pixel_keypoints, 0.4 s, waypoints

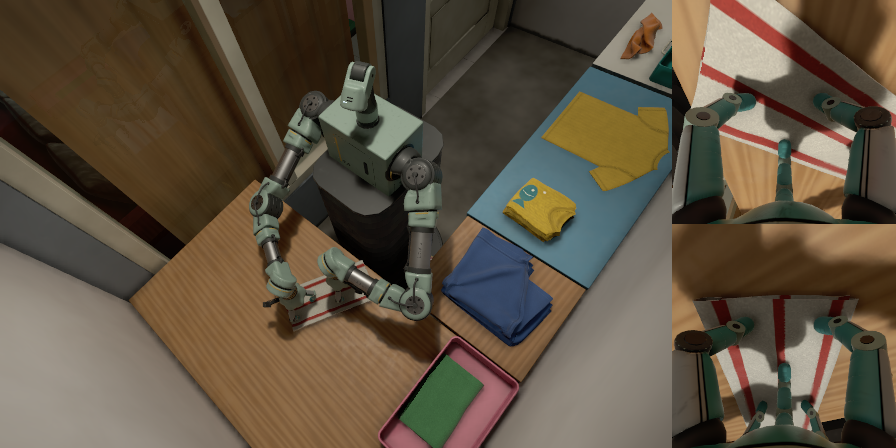R -130 288 1477, 16 45 88, 17 -89 42, 75, tips 0 -46 146, 40 23 146, -38 23 146. L 28 225 1480, 16 45 88, -18 89 -42, 74, tips 0 45 146, 38 -22 147, -40 -22 147. Base. Camera 2204, -16 -45 -88

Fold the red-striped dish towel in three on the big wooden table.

R461606499468638499469604498t500500501i499497500m498500501 L503566509508604506509563511t500500500i502496501m498496501 B500500500
